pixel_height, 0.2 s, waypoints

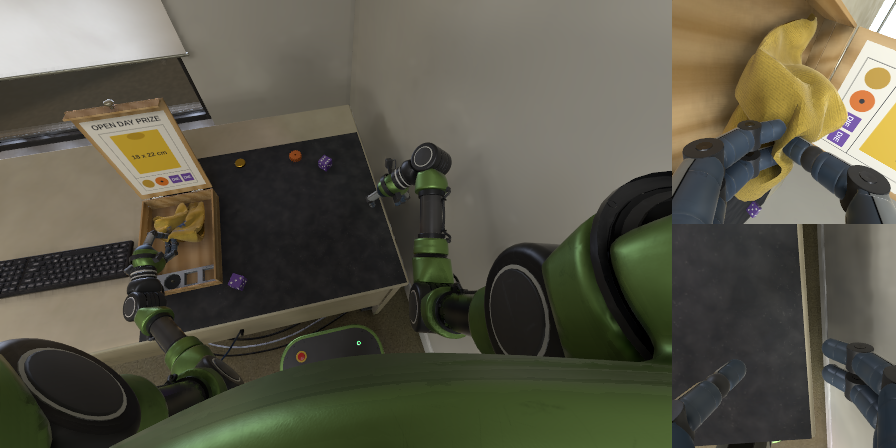R 156 777 458, -3 99 14, 98 0 21, 62, tips 0 -40 145, 12 39 147, -12 39 147. L -530 827 354, -3 55 83, -38 -78 50, 0, tips 0 6 142, 12 -7 144, -12 -7 144. Base. Head -12 64. Camera 938, 0 90 44, 100 0 0

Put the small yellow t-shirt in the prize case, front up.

R384201161500500500501t500500500i500500500m500500500 L168240101501500496500t500485492i500511495m500511495 B500500500
